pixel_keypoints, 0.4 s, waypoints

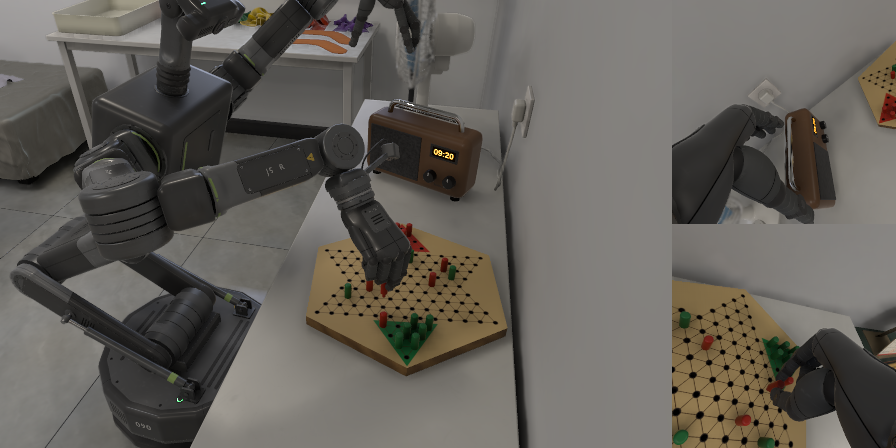R 78 91 827, 0 82 57, 64 44 -63, 0, tips 15 35 124, 16 57 125, 7 44 67, -10 40 59, -21 40 54. L 92 -360 1032, 0 82 57, -96 -17 24, 96, tips 15 12 123, 21 -106 124, 4 -106 125, -13 -107 122, -28 -104 102. Base. Camera 625, 0 -82 -57

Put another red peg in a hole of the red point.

R553451537545539532552546536t502511497i502488496m500500496r499502497l500501497 L548138500 B500500500
